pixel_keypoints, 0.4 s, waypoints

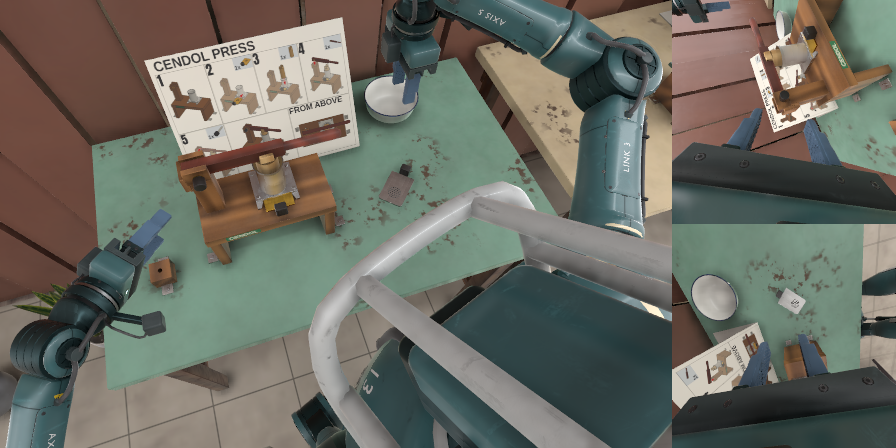R 122 -246 730, 3 45 89, 29 85 -44, 40. L -275 11 625, 30 -66 69, -47 53 71, 60. Base. Camera 848, 0 -45 -89

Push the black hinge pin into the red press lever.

done
